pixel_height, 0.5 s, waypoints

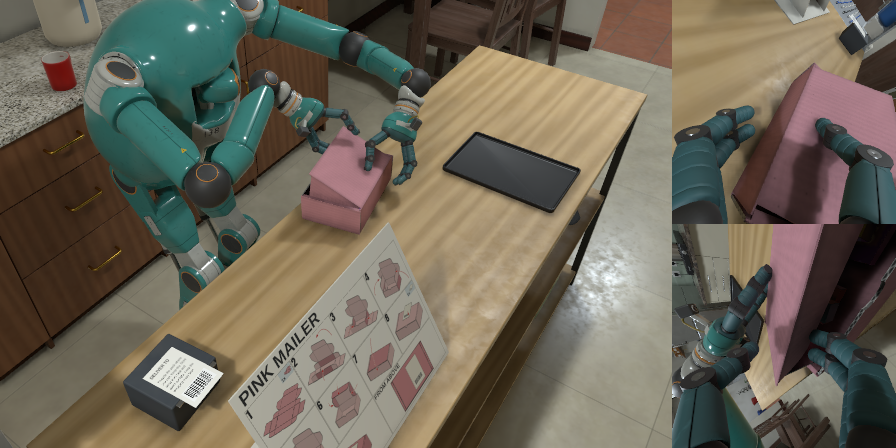R 21 878 1256, 78 63 -2, -63 78 1, 55, tips 0 -37 145, 12 35 147, -12 35 146. L 119 918 1181, -33 60 -73, -86 -50 -2, 68, tips 0 44 146, 12 -40 146, -12 -41 146. Base. Camera 995, 0 68 74, 100 0 0

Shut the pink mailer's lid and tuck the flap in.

R340139117499498500498t500500500i500495500m500501500 L382175065501501498497t500496500i500500500m500500500 B500500500
